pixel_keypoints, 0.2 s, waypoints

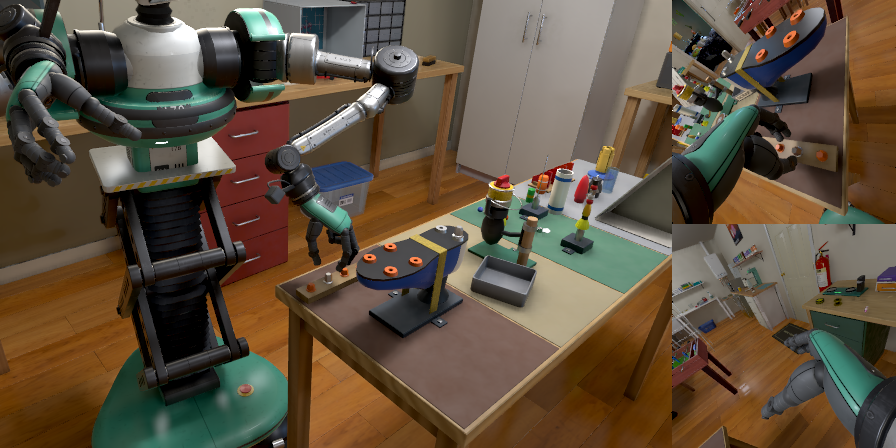R -264 -89 582, 78 63 4, -26 38 -89, 96, tips 15 -12 123, 21 106 124, 4 106 125, -13 107 122, -28 104 102. L -14 74 1040, -6 89 46, -97 -15 17, 31, tips 16 -24 124, 24 -70 126, 6 -70 125, -10 -40 66, -22 -39 59. Base. Camera 614, 5 -88 -46

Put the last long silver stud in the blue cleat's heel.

R179276500296361500227400500 L495476501481554501504559502t501499500i500501499m499500500r500501499l500500500 B500500500
